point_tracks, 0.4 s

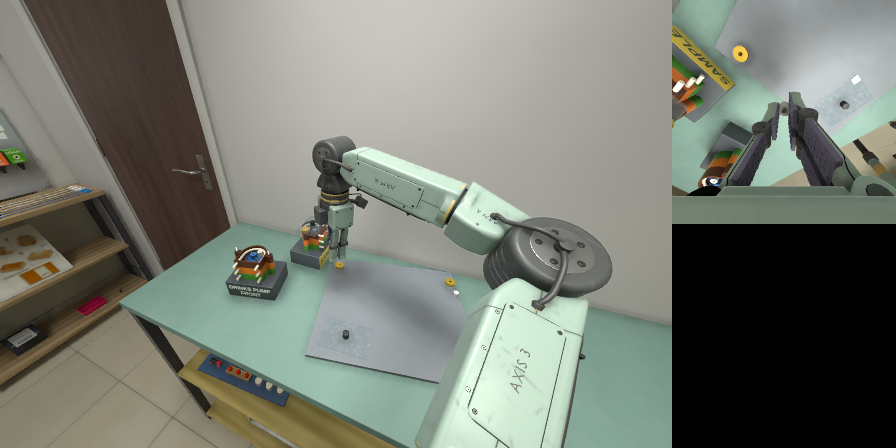R -2 72 579, 0 86 51, 47 45 -76, 11. Base. Camera 1314, 0 -86 -52
0: (334.1, 209.5, 0.517)
1: (331.6, 247.6, 0.590)
2: (337.1, 254.1, 0.567)
base: (0.000, 0.000, 0.000)

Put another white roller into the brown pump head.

0: (292.2, 197.6, 0.523)
1: (295.0, 236.9, 0.596)
2: (298.7, 242.4, 0.575)
